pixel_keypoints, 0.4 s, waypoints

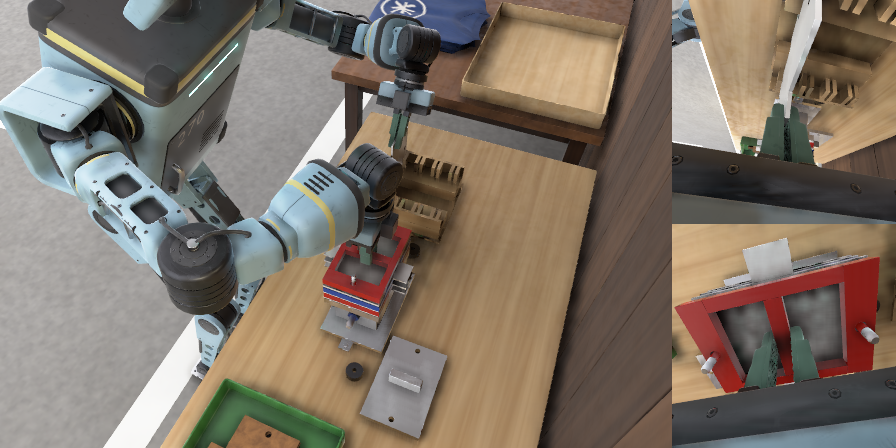R 61 54 1051, 1 65 76, 41 -70 59, 15. L 129 -177 1242, -19 92 34, 92 29 -28, 3. Base. Camera 1005, -2 -64 -77

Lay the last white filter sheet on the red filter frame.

R534481505526561500537530510 L571276478562362480555359478 B500500500
